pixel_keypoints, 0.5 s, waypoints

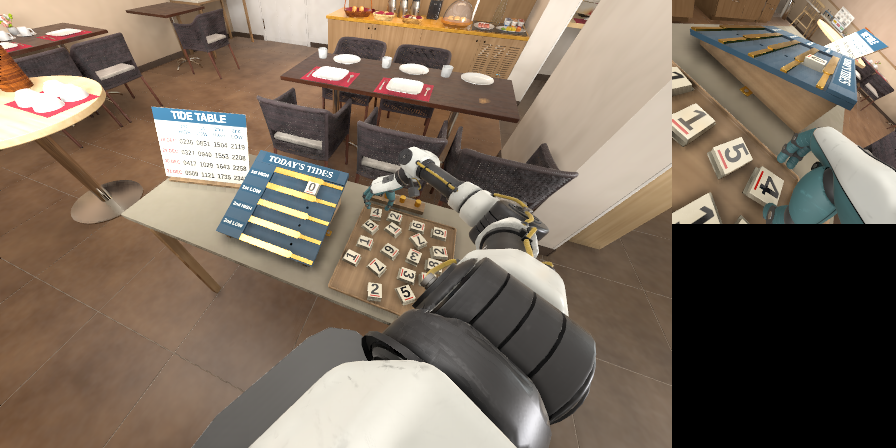R 154 -66 844, -2 62 78, -97 -20 13, 50, tips 15 14 124, 24 79 125, 6 80 125, -10 40 66, -21 39 59. Base. Head -40 50. Camera 674, 2 -62 -78

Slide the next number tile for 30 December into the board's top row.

R544447541548484537530479536t500500500i500500500r500500500l500500499 B500500500 E501500
